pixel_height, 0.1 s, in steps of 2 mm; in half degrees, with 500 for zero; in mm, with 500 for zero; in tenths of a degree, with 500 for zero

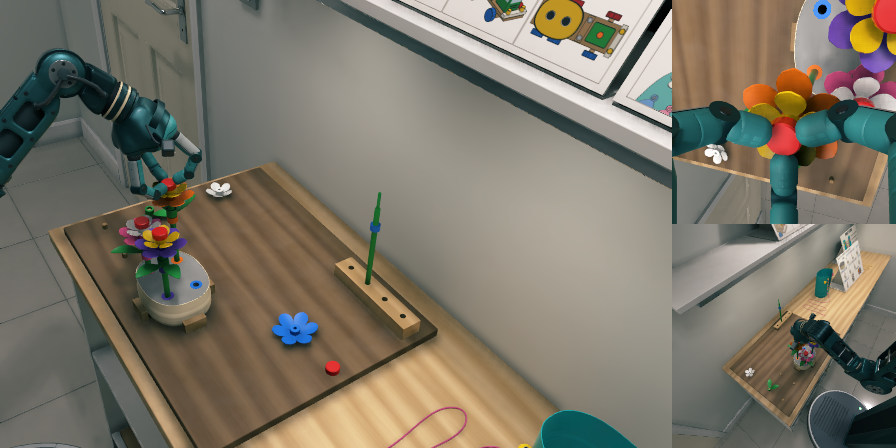R -233 598 864, 25 96 10, -96 26 -14, 18, tips 0 -17 136, 15 9 136, -15 9 136. Base. Camera 1634, 4 61 80, 100 -7 0

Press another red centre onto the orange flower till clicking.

R168185518500500500485t500511493i484491488m515492488 B500500500
